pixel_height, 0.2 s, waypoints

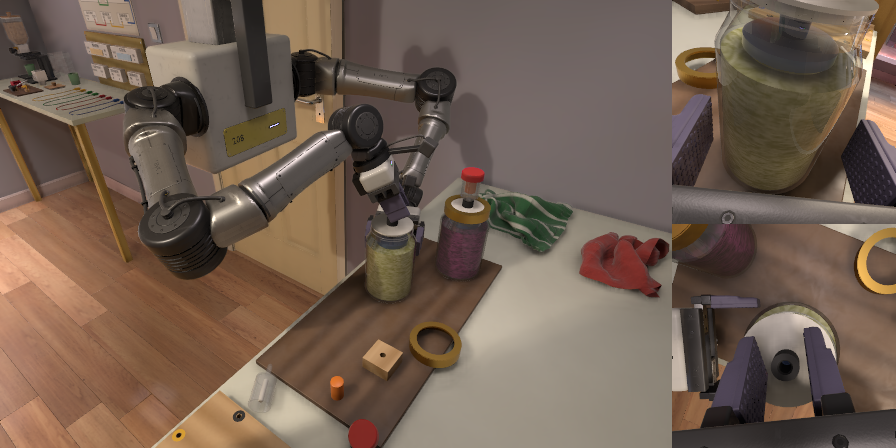R 107 386 667, 46 88 -6, -11 -1 -99, 30. L 109 500 719, -26 11 -96, -97 0 26, 94. Base. Camera 595, -1 53 85, 100 2 0

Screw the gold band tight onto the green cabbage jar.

R399199227497487504500 L391241095 B500500500
